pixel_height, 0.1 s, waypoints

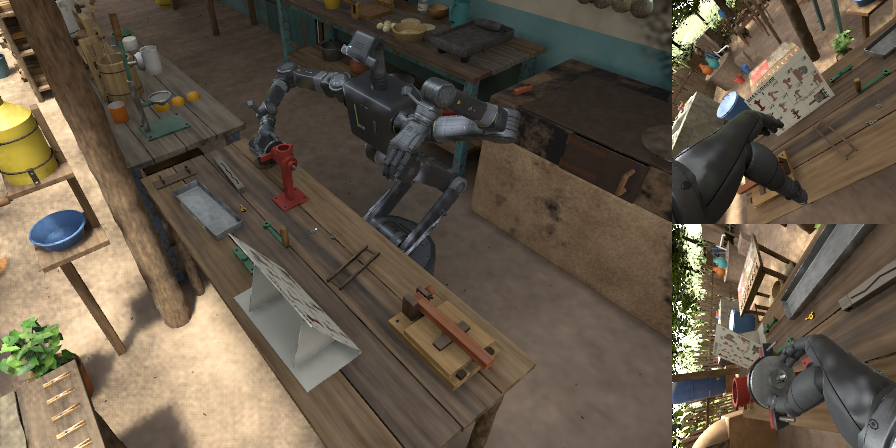R -297 973 1522, 57 -5 -82, -64 60 -48, 52, tips 15 13 124, 24 81 125, 6 80 125, -10 40 66, -21 39 59. L 150 774 1094, 0 100 0, 81 0 59, 96, tips 15 12 123, 21 -106 124, 4 -106 125, -13 -107 122, -28 -104 102. Base. Camera 1171, -3 67 74, 100 5 0

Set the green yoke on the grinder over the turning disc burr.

R267142205501499499490t500505500i500495500m500496500r500500501l500501499 L400164398t500500500 B500500500
